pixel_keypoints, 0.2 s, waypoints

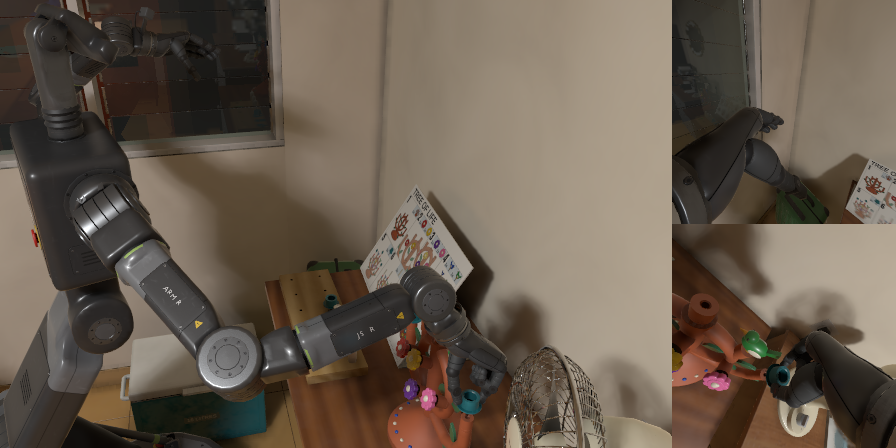R 225 286 991, -6 96 29, 98 -1 21, 16, tips 15 24 124, 15 64 126, 7 45 63, -10 43 56, -22 42 51. L -333 -411 1530, 75 58 32, -28 72 -64, 96, tips 15 12 123, 21 -106 124, 4 -106 125, -13 -107 122, -28 -104 102. Base. Camera 971, 1 -87 -49

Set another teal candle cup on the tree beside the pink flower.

R643656502628755504639754500t500509499i501490498m500499501r500500500l501499501 L331212500361279500379242500 B500500500
